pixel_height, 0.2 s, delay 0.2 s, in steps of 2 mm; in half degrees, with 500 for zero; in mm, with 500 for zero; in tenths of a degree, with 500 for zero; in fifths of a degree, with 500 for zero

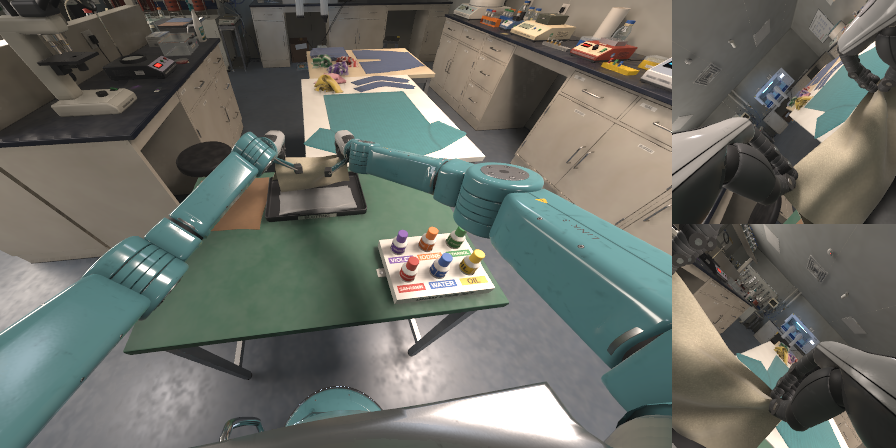R 17 415 638, -6 86 51, -21 -51 84, 1, tips 16 40 123, 21 53 125, 4 60 124. L -163 390 579, -6 90 43, 0 43 -90, 0, tips 12 -43 122, 19 -49 125, 4 -56 124. Base. Head -8 50. Camera 1334, 0 77 64, 100 0 0

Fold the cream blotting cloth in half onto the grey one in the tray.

R340159453500500500499t502511496i499490496m500499500 L282166461497500500500t505488496i501511496m500502499 E499500
